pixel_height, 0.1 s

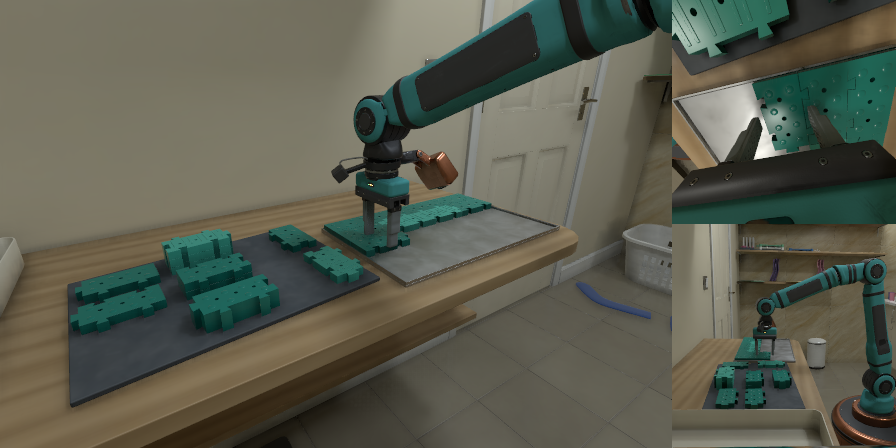R 83 283 671, 0 100 0, -52 0 86, 65. Camera 316, -1 36 93, 100 2 0

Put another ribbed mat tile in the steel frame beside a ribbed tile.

R375227047500500500500
